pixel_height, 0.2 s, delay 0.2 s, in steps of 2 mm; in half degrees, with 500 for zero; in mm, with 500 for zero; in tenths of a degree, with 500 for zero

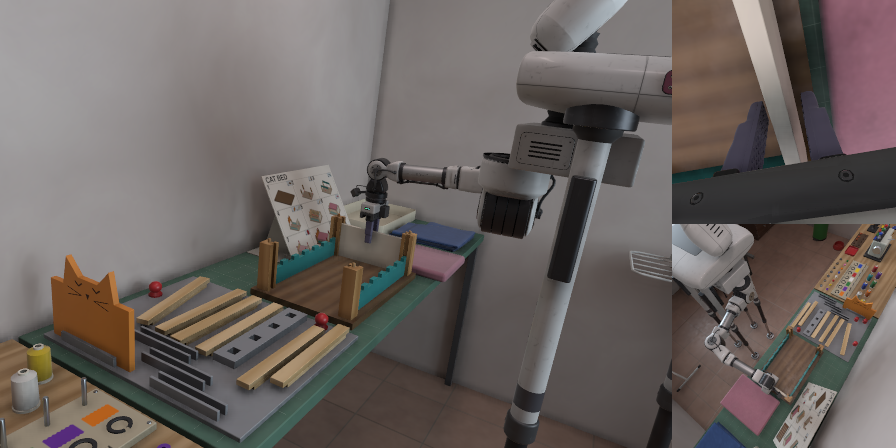R 159 454 1483, 0 100 0, 49 0 87, 30. Base. Camera 1318, 3 27 96, 99 -10 0

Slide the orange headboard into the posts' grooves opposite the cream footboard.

R371229446500500500500 B500500500
